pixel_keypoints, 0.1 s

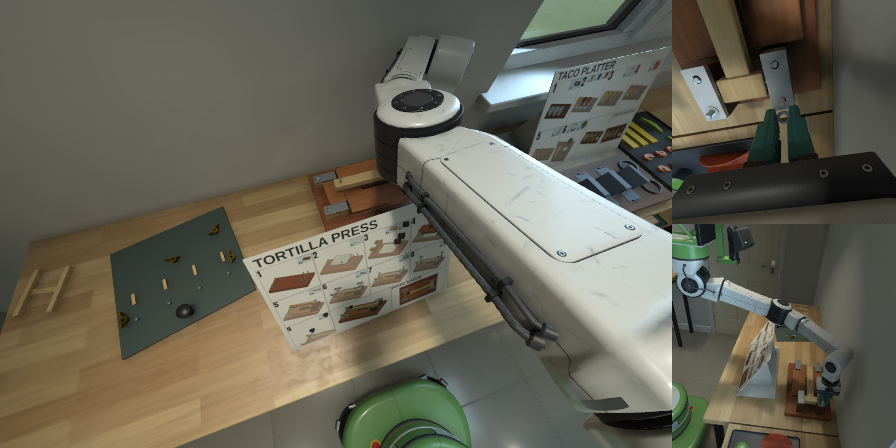R 240 -242 669, 0 45 89, -30 -85 43, 14. Base. Head -17 63. Camera 619, 0 -45 -89

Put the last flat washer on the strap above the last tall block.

R592324502579383504575375498 B500500500 E501500
